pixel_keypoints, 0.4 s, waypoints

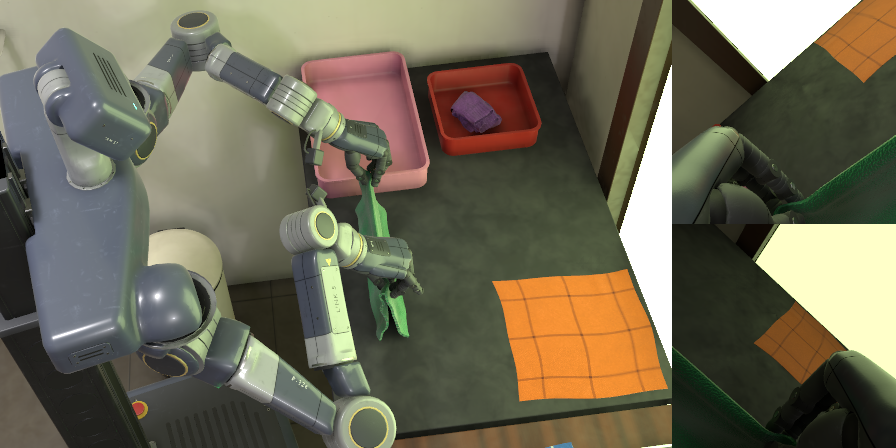R 91 96 1576, 13 61 78, 97 -25 4, 2, tips 15 32 124, 20 49 125, 3 49 125, -12 46 122, -28 88 110. L 65 -85 1719, 13 61 78, -99 13 6, 0, tips 16 -36 125, 23 -52 126, 3 -51 125, -12 -47 122, -28 -48 109. Base. Camera 1429, -5 -62 -78

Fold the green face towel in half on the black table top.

R535514491539579491548575491t504533485i499481491m501491496r500501500l500501500 L517356493521423493529421493t504466484i496519491m502509496r500500500l500499500 B500500500
